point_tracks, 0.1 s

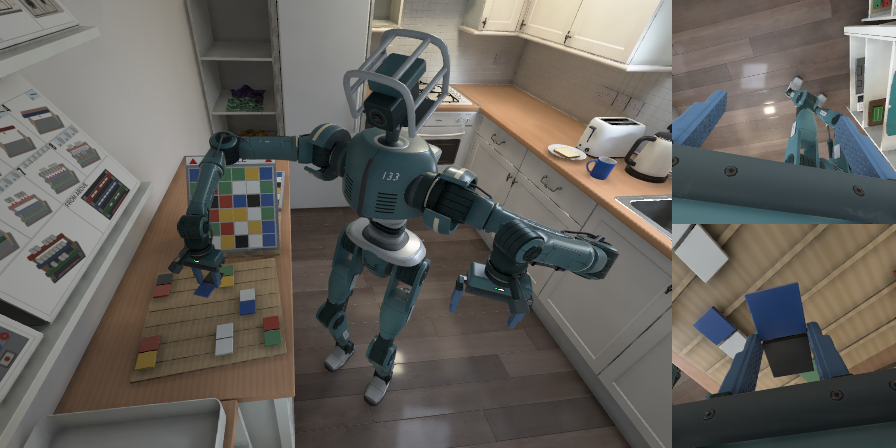R -381 171 987, -4 78 62, -97 -18 15, 46. L 315 193 711, -4 78 62, -95 -22 22, 110. Base. Camera 876, 4 -78 -62
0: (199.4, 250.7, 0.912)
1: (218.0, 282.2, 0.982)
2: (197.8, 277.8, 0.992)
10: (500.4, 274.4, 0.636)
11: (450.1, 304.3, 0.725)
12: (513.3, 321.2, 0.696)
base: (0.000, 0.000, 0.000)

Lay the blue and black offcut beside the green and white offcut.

0: (207.5, 231.4, 0.896)
1: (223.4, 266.1, 0.961)
2: (208.3, 259.1, 0.981)
10: (500.4, 274.2, 0.637)
11: (450.1, 304.2, 0.726)
12: (513.3, 321.0, 0.697)
